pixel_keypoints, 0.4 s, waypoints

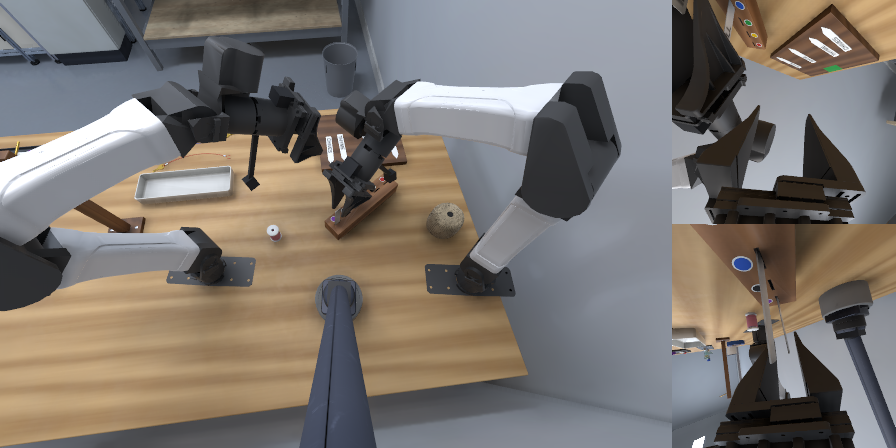R 10 -33 599, -56 75 34, 68 66 -32, 26. L -53 -167 551, 72 -17 67, -53 -76 37, 60. Camera 623, 0 -42 -91

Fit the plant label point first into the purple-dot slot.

R543392469499447477521478463 L419373500
